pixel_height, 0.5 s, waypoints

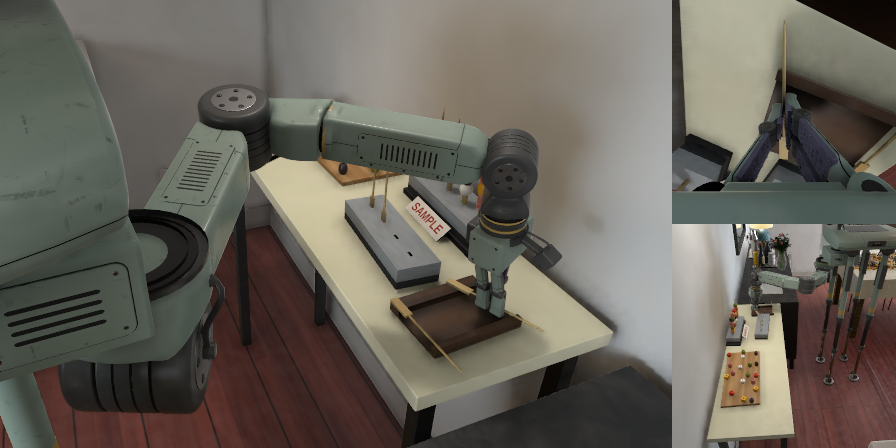R 259 570 716, 10 99 11, -69 15 -71, 2. Base. Camera 598, 2 53 85, 100 -4 0

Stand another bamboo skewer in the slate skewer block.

R492263090495469472498
